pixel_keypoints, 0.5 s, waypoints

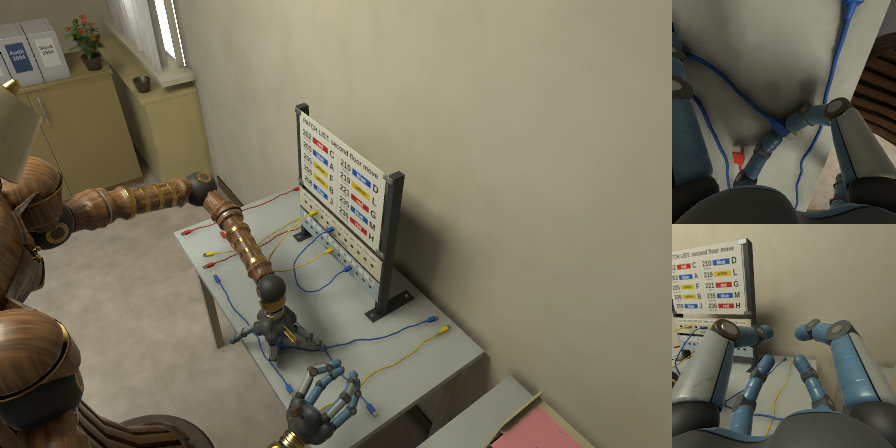R 22 373 1145, 63 -67 39, 65 73 21, 49, tips 0 -34 179, 35 0 179, 0 34 179, -34 0 179. L -184 394 1481, -1 76 65, -9 65 -75, 15, tips 0 17 162, 146 0 157, 0 -17 162, -146 0 157. Base. Camera 2049, 2 -76 -65

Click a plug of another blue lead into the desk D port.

R477784500t500500500i500500500m500500500r500500500 L439648501442686505443678497t500489494i492500506m500516490r509500507 B500500500
